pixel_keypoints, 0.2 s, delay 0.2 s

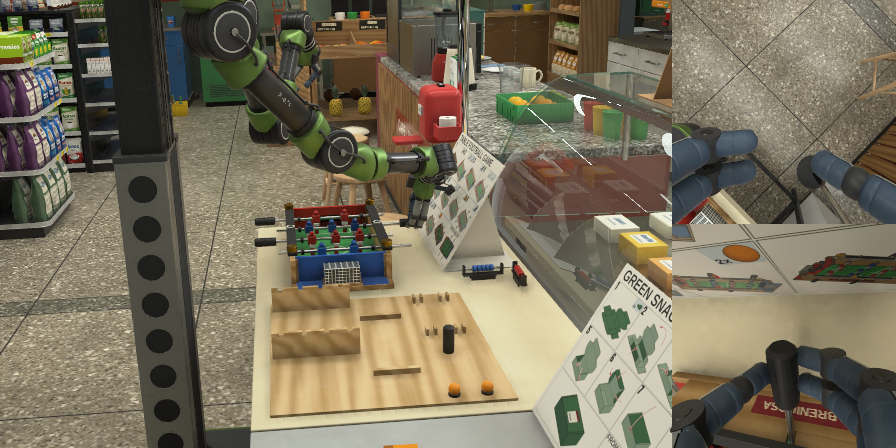R 207 -10 2243, -22 83 51, 8 54 -84, 16, tips 0 -17 145, 12 16 146, -12 16 146. L -114 -427 2616, -20 83 52, 71 -24 66, 36, tips 0 27 129, 12 -26 130, -12 -26 131. Base. Camera 1559, -4 -95 -31

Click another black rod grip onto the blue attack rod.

R583437500570491497572496502t500513495i500489496m500490496 L470245500469296499458300501t500500500i500500500m500500499 B500500500
